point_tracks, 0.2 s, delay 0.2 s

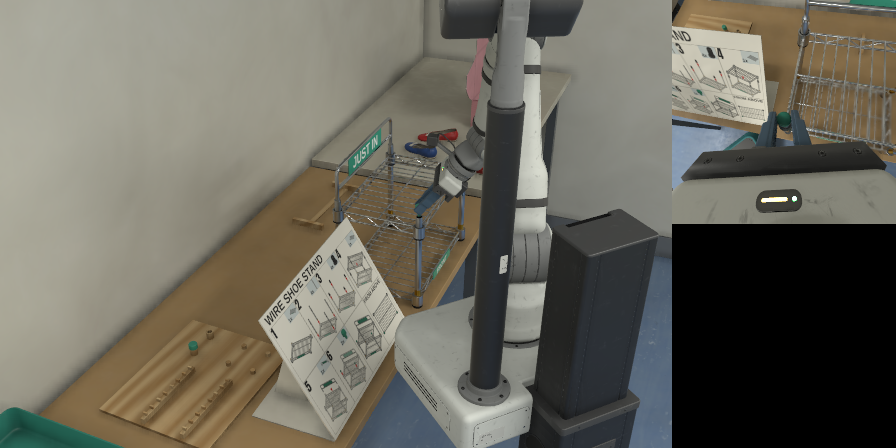R 195 -41 1843, -59 64 50, 17 -51 85, 19. Base. Camera 1196, -3 -86 -51
0: (454.2, 170.4, 1.783)
1: (419.0, 209.3, 1.826)
2: (420.4, 201.0, 1.860)
base: (0.000, 0.000, 0.000)

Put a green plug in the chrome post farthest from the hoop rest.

0: (454.0, 171.8, 1.784)
1: (418.9, 209.8, 1.831)
2: (420.2, 203.0, 1.858)
